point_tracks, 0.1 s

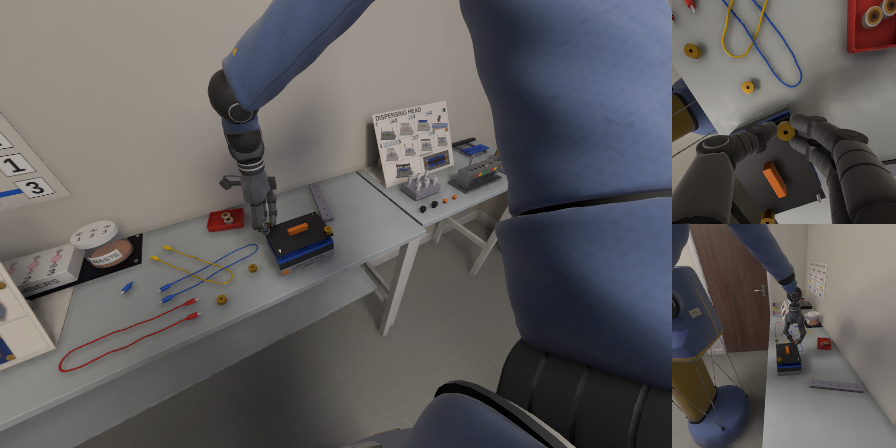R -202 -1 712, 0 74 67, -4 -67 74, 15, tips 0 -20 177, 15 17 178, -15 19 178. Base. Camera 592, 0 -75 -66
0: (256.4, 188.2, 0.632)
1: (264.2, 226.9, 0.699)
2: (266.3, 218.8, 0.725)
3: (0.000, -0.020, 0.177)
4: (0.015, 0.017, 0.178)
5: (-0.015, 0.019, 0.178)
base: (0.000, 0.000, 0.000)

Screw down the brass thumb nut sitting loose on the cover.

0: (256.2, 188.1, 0.632)
1: (263.2, 224.9, 0.706)
2: (267.1, 220.6, 0.719)
3: (0.000, -0.011, 0.174)
4: (0.015, 0.012, 0.176)
5: (-0.015, 0.012, 0.176)
